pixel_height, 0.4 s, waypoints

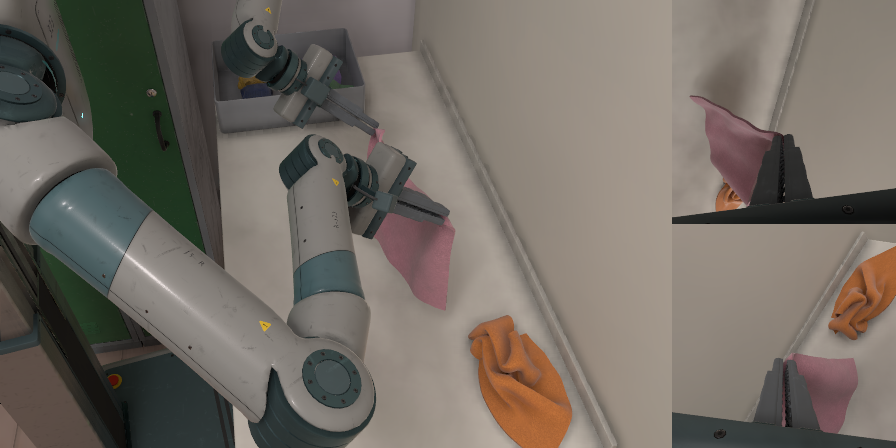R 149 734 704, 72 63 28, -49 76 -44, 5. L 48 725 915, 74 66 9, 54 -67 51, 3. Base. Camera 1029, -1 73 68, 100 1 0

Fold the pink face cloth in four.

R424209320527505489502 L370112326525513494497 B500500500
